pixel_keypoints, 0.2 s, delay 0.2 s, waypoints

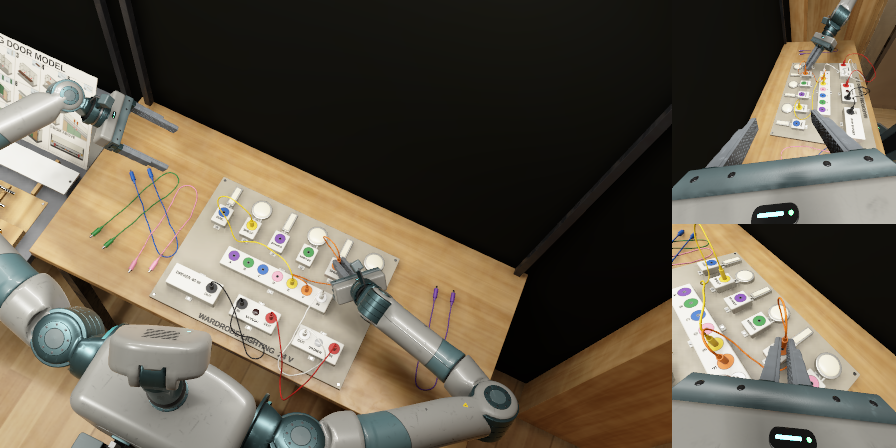R 11 106 1817, -32 -33 89, 93 -27 23, 11. L -411 -187 1673, 74 37 57, -12 90 -43, 99. Base. Camera 1751, 11 -42 -90

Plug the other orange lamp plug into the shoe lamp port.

R519591509499565508507562507 L287350500326417499338352501 B500500500
